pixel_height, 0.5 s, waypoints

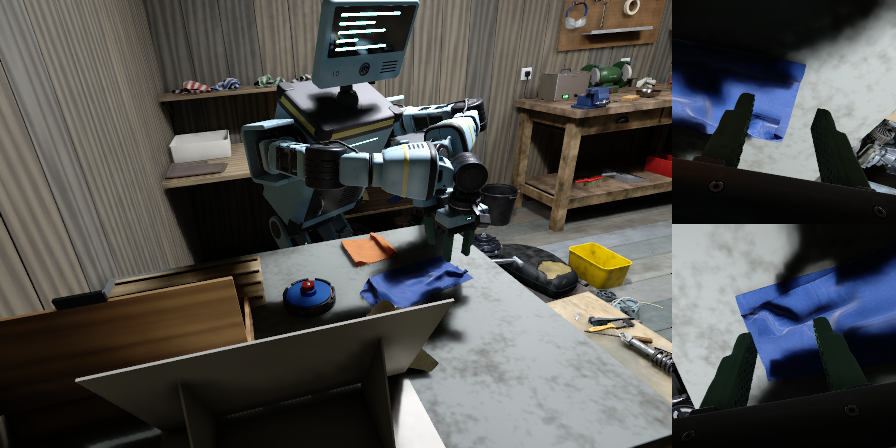R 257 480 836, -4 100 8, -91 0 -42, 46. L 242 485 935, 10 97 -22, 91 0 42, 46. Base. Camera 558, -3 42 91, 100 7 0

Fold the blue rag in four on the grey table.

R462255064500500500500 L438242060500500500500 B500500500
